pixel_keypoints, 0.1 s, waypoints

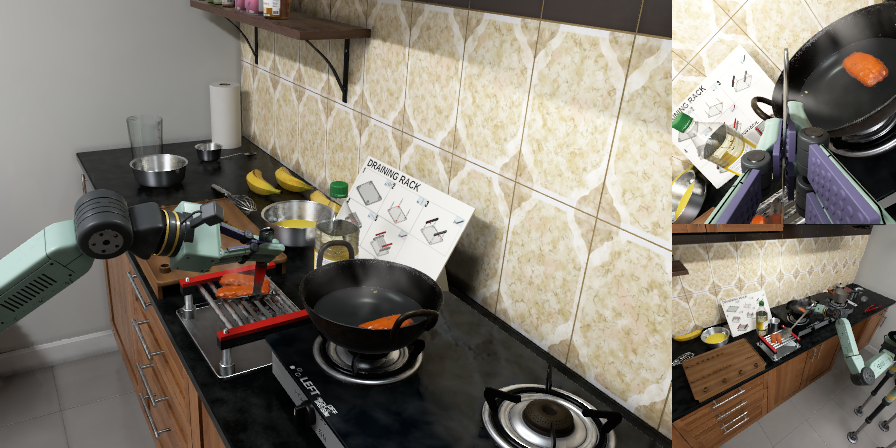R -103 37 972, 81 15 57, 16 88 -45, 1. Base. Camera 699, 4 -92 -39

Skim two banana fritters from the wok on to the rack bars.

R358525484432532485433547487 B500500500
